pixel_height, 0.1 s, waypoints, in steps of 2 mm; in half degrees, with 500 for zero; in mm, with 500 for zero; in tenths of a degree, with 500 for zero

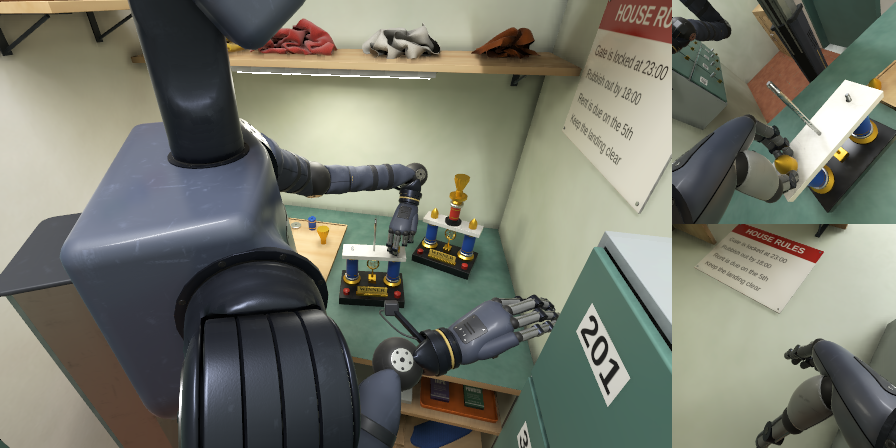R 293 464 380, 81 54 22, 52 -84 14, 96, tips 15 -12 123, 21 106 124, 4 106 125, -13 107 122, -28 104 102. L 171 634 826, 0 100 -1, 38 1 92, 17, tips 17 -31 124, 23 -63 124, 7 -64 125, -10 -43 56, -22 -42 51. Base. Camera 1602, -1 55 83, 100 1 0

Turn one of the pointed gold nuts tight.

R516328569500500501500t500500500i500500500m500500500r500500500l500500500 L395247484501497500486t500497500i500501500m500502500r500500500l500500500 B500500500
